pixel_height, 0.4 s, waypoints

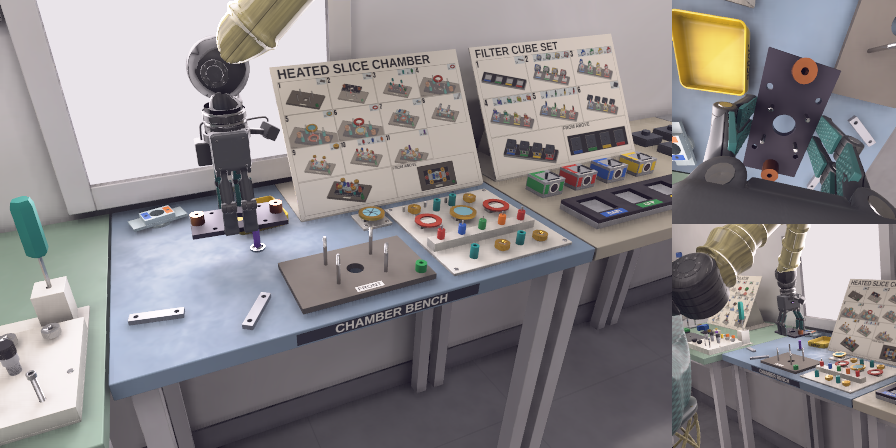R -171 362 705, -1 100 0, 31 1 -95, 76. Base. Camera 440, -1 48 88, 100 2 0

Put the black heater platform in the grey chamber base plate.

R321212100500495499490 B500500500
